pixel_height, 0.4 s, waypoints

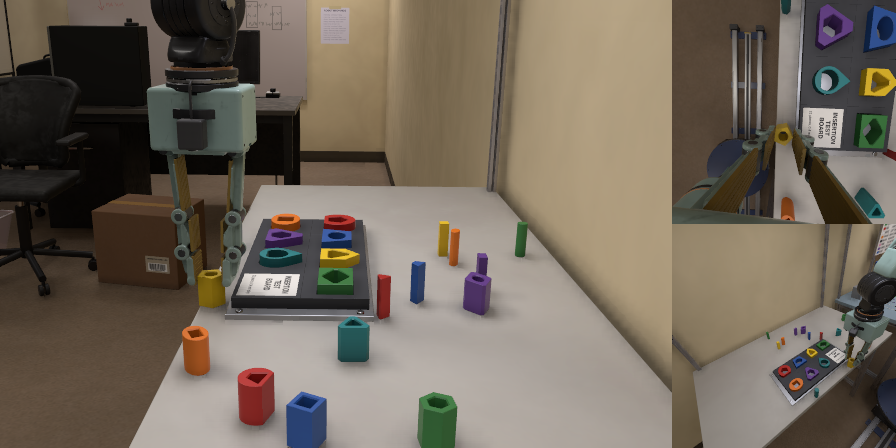R -167 321 862, 0 100 0, 99 0 -11, 34. Base. Camera 378, 0 29 96, 100 -1 0

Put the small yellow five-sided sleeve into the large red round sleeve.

R211253073500500500491 B500500500
